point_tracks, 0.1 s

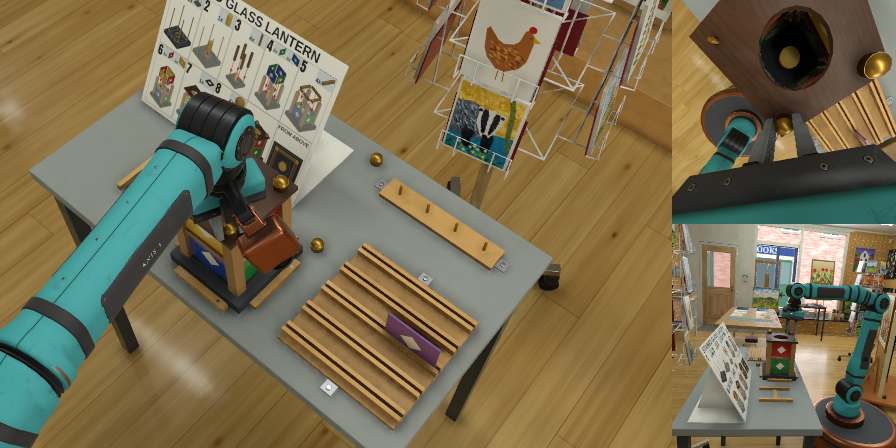R -164 6 1150, -4 56 83, 89 -35 28, 24. Camera 1172, 4 -56 -83
0: (221.5, 179.1, 1.051)
1: (214.7, 231.8, 1.144)
2: (241.5, 221.7, 1.156)

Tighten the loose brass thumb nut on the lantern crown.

0: (221.5, 179.0, 1.051)
1: (221.7, 227.7, 1.148)
2: (234.7, 225.6, 1.151)
